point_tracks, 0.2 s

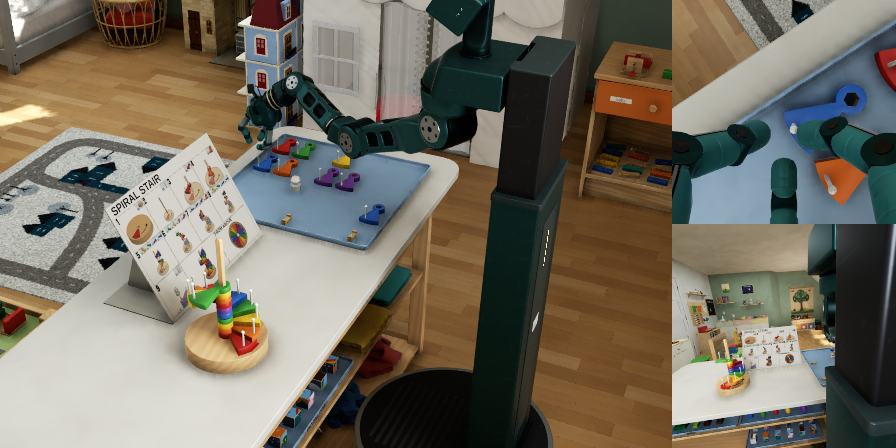R -225 -237 2727, -25 63 74, 97 16 19, 22, tips 0 -20 152, 16 9 152, -16 9 152. Base. Camera 1327, 1 -85 -52
0: (264.2, 109.4, 2.638)
1: (248.7, 138.2, 2.723)
2: (263.1, 140.9, 2.731)
3: (0.000, -0.020, 0.152)
4: (0.016, 0.009, 0.152)
5: (-0.016, 0.009, 0.152)
base: (0.000, 0.000, 0.000)

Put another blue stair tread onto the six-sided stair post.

0: (265.9, 114.4, 2.654)
1: (250.2, 143.1, 2.738)
2: (264.5, 146.3, 2.745)
4: (0.016, 0.010, 0.152)
5: (-0.016, 0.010, 0.152)
